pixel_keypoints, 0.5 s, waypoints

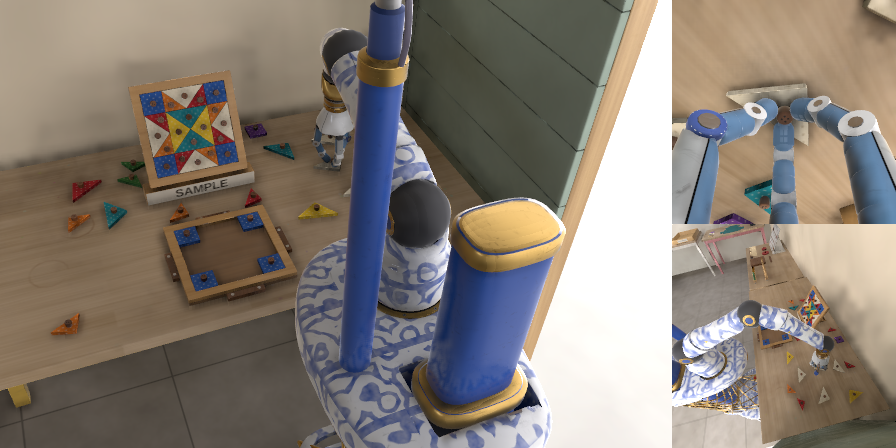R -8 -165 1808, -5 75 65, -69 45 -57, 12, tips 0 -15 147, 13 7 147, -11 6 148. Base. Camera 1107, 4 -74 -67

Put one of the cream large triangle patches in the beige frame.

R498333495499392493494396497t500511495i485492491m516492491 B500500500
